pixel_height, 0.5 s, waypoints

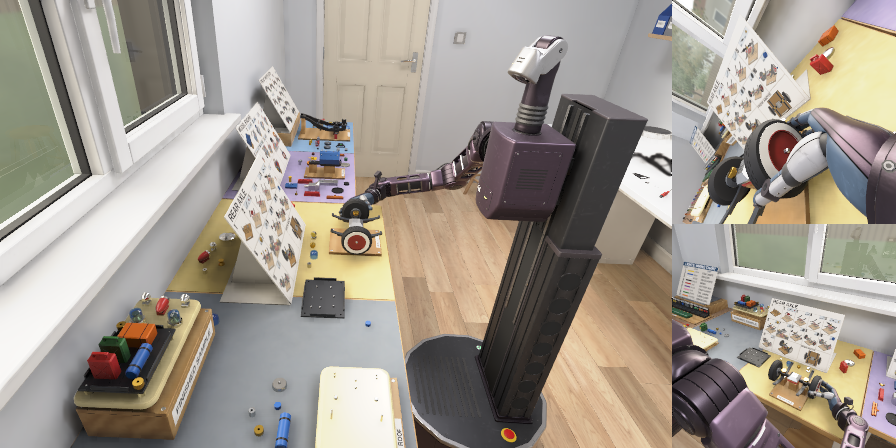R 92 662 1230, -7 1 -100, -96 25 7, 81, tips 13 -10 103, 18 95 102, 4 92 104, -11 89 103, -24 89 84. Base. Camera 734, 2 50 86, 100 -3 0

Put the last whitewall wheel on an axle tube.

R355210072500500500500t500489494i500508494m500509494r501508495l500508494 B500500500
